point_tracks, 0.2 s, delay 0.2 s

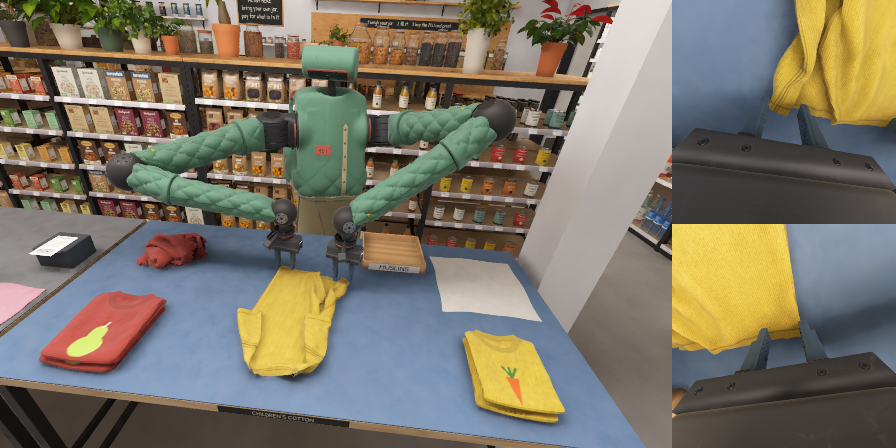R -177 144 1116, -5 87 49, -97 -16 19, 41. L 23 172 1048, -5 87 49, -93 -22 29, 41. Base. Camera 711, 5 -87 -49
0: (283.5, 234.9, 1.057)
1: (292.8, 265.5, 1.110)
2: (276.6, 262.3, 1.121)
10: (344.1, 244.6, 0.989)
11: (333.4, 272.5, 1.057)
12: (350.6, 277.3, 1.039)
base: (0.000, 0.000, 0.000)

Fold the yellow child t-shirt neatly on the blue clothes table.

0: (283.8, 239.0, 1.065)
1: (293.0, 269.2, 1.118)
2: (276.9, 266.0, 1.129)
10: (343.8, 252.9, 1.003)
11: (333.5, 279.9, 1.072)
12: (350.3, 285.1, 1.052)
